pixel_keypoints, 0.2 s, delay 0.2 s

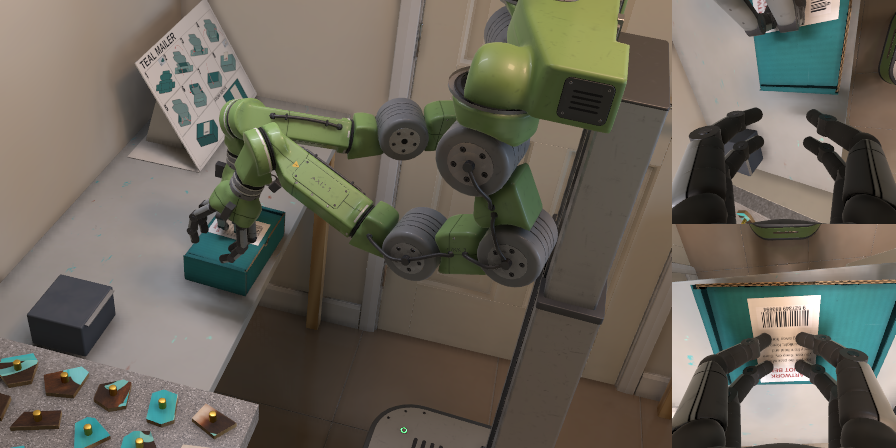R -208 -5 1726, -13 78 62, -30 56 -77, 26, tips 18 -21 146, 18 21 146, -18 20 146, -18 -21 146. L -231 35 1561, -44 65 62, 82 57 -1, 48, tips 18 32 146, 18 -32 146, -18 -32 147, -18 32 146. Base. Camera 1135, 7 -79 -61

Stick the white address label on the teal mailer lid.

R407425499406489494402500503t500510497i500486496m500485495r500515495 L373469477375550481341516486t500505500i500494500m500494500r500506500 B500500500
